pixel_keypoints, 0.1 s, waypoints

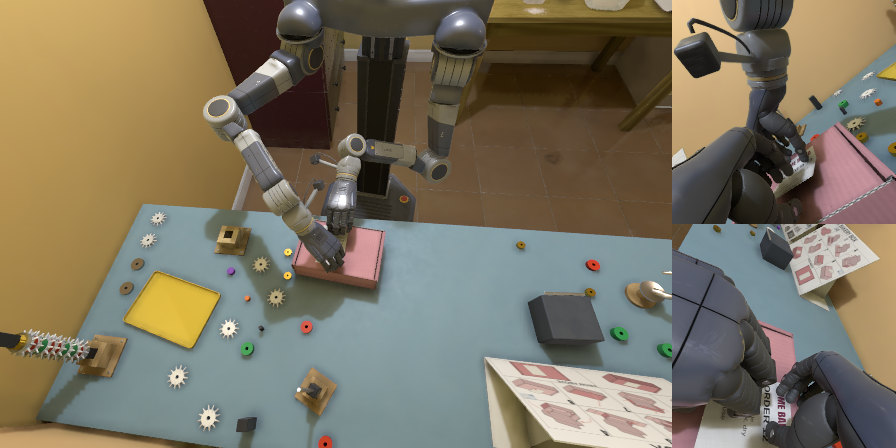R -18 88 861, 6 50 87, 80 50 -34, 30, tips 16 25 125, 21 70 125, 4 69 125, -12 70 122, -27 73 109. L -3 11 885, -5 86 50, 21 -48 85, 26, tips 15 -24 124, 21 -64 125, 4 -65 125, -13 -65 121, -28 -67 110. Base. Camera 1641, -6 -49 -87

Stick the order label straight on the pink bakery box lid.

R489517508485538509501554507t500501500i500502500m500502501l500500500 L499446492499492502497504514t500495500i500500500m500500500r500501500l500500500 B500500500
